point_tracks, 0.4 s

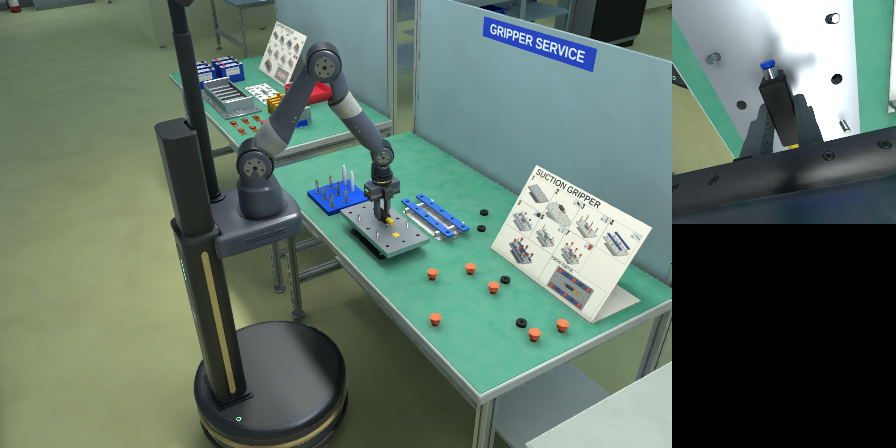R 153 -34 1961, 5 84 54, 88 -29 38, 23. Base. Camera 1140, -5 -84 -54
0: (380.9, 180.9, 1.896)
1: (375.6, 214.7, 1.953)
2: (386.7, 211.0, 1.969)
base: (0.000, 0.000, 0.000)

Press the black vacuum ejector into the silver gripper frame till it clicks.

0: (380.9, 181.4, 1.899)
1: (378.6, 214.1, 1.959)
2: (383.7, 212.4, 1.967)
